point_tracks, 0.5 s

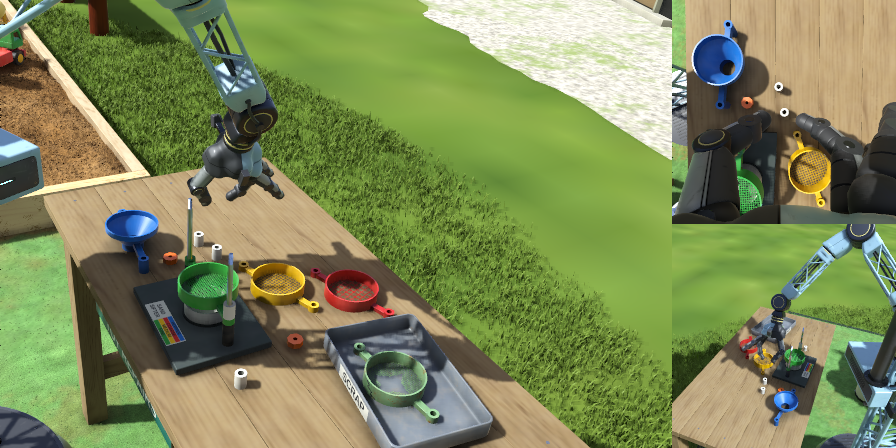R -246 -61 1429, -33 55 77, 85 -18 50, 33, tips 0 -30 175, 30 124 157, 0 27 178, -30 125 157. Base. Camera 1652, 12 -85 -52
0: (231.0, 159.1, 1.337)
1: (207.0, 196.3, 1.416)
2: (230.5, 192.4, 1.442)
3: (0.000, -0.030, 0.175)
4: (0.030, 0.124, 0.157)
5: (0.000, 0.027, 0.178)
6: (-0.030, 0.125, 0.157)
base: (0.000, 0.000, 0.000)

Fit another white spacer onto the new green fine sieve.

0: (228.4, 201.7, 1.397)
1: (206.1, 235.0, 1.477)
2: (228.7, 230.5, 1.503)
4: (0.030, 0.125, 0.157)
6: (-0.030, 0.124, 0.157)
